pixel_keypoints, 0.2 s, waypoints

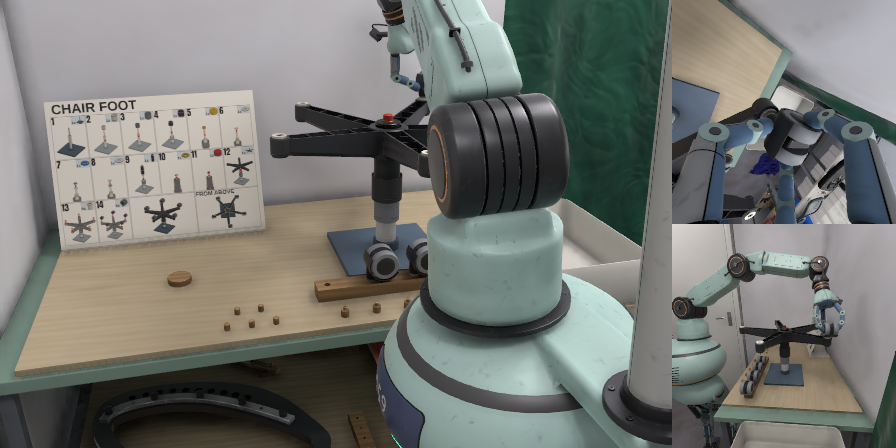R 191 -303 1351, 41 72 56, 87 -49 -2, 42, tips 0 -22 143, 29 16 146, -26 19 145. Base. Camera 581, -2 -92 -40

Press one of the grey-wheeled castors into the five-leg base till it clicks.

R569221505579304504598287505t500522489i462479477m536476477 B500500500
